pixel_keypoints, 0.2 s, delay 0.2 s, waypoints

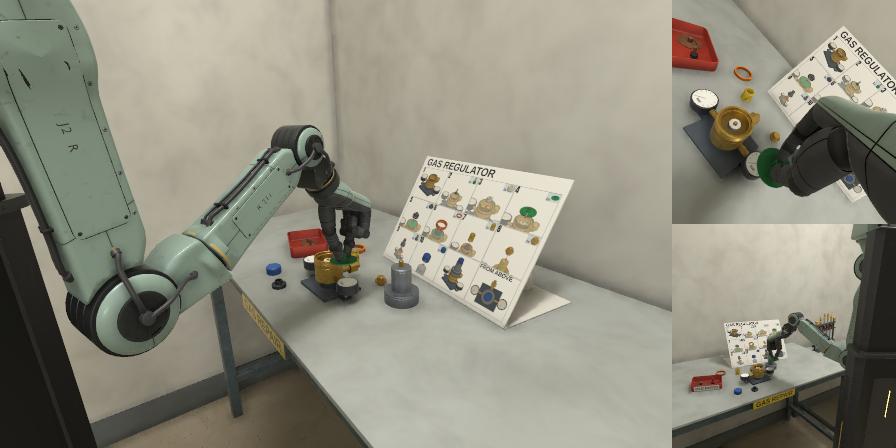R 16 56 812, 6 95 30, 64 -27 72, 0, tips 20 44 148, 22 70 149, 8 54 76, -13 52 67. Base. Camera 1235, -6 -95 -31

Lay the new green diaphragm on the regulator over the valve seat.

R489448597490527592495521598t502512496i502487495m500500500r500500500 B500500500
